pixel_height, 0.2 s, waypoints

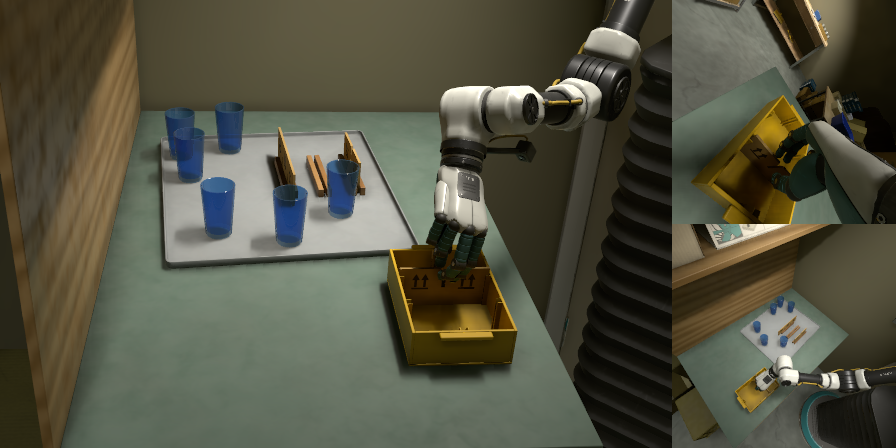R 188 688 1095, -30 95 -6, 19 -1 -98, 20, tips 15 29 124, 24 65 125, 6 64 125, -10 41 65, -22 40 58. Base. Camera 756, 2 50 87, 100 -4 0

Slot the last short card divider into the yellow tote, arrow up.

R440237099500516500502t500499500i500501500m500501500r500500500l501500501 B500500500
